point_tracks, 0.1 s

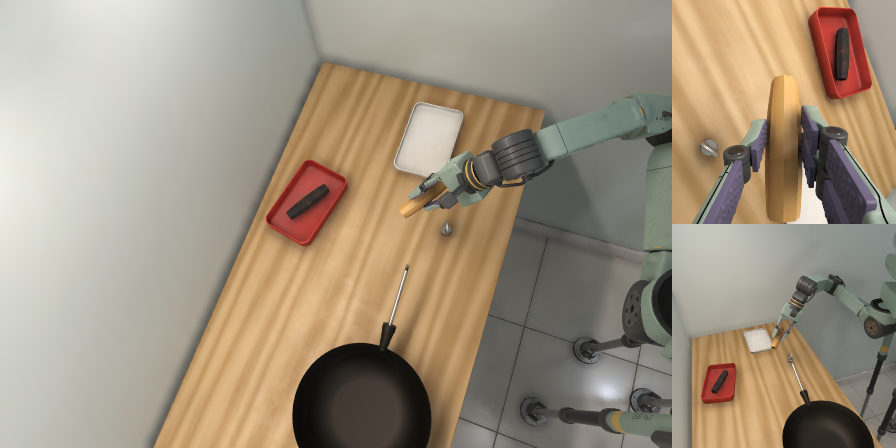R 188 -55 1006, -45 23 86, -63 -77 -12, 29. Base. Camera 1117, -15 -33 -93
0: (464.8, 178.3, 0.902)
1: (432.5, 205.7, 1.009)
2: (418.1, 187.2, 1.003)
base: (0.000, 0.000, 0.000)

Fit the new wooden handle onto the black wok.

0: (464.9, 180.1, 0.900)
1: (428.5, 205.4, 1.001)
2: (421.6, 198.9, 0.998)
